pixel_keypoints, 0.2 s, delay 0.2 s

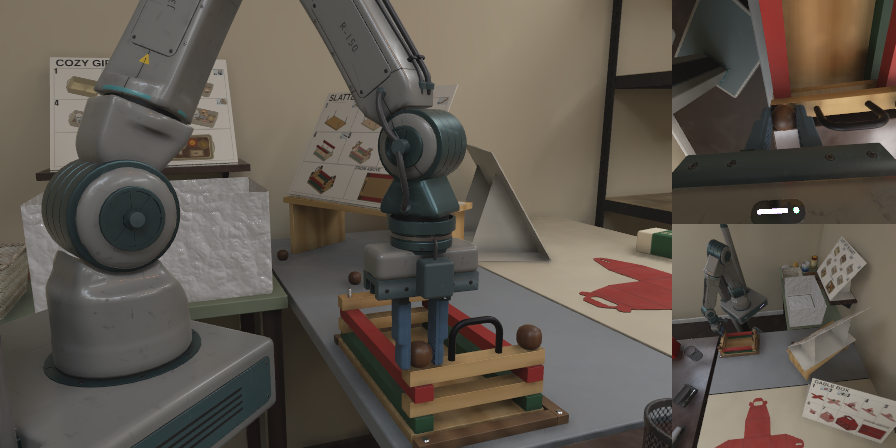R 90 140 567, 2 98 19, 97 -7 25, 27. Base. Camera 350, -2 -98 -20

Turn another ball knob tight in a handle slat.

R582530502573686524589694480 B500500500
